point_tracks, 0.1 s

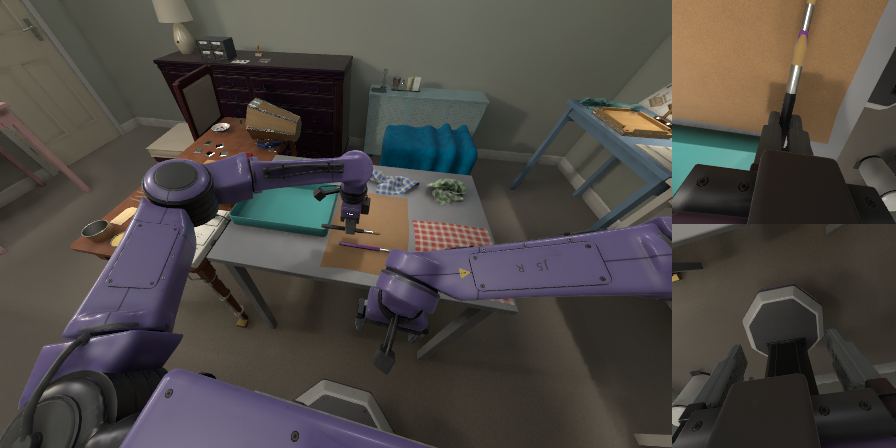R 101 213 457, 0 66 75, 97 17 -16, 94. L 44 11 668, 0 67 75, -19 73 -66, 12. Base. Camera 590, 0 -66 -75
0: (396.5, 304.2, 0.368)
1: (356.9, 320.4, 0.466)
2: (413.1, 334.2, 0.449)
10: (352.0, 196.4, 0.579)
11: (348.9, 230.8, 0.658)
12: (350.5, 222.9, 0.679)
base: (0.000, 0.000, 0.000)

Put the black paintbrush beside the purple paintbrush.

0: (396.6, 304.3, 0.368)
1: (356.9, 320.5, 0.466)
2: (413.1, 334.3, 0.449)
10: (367.8, 198.7, 0.590)
11: (363.1, 231.8, 0.670)
12: (364.2, 224.6, 0.689)
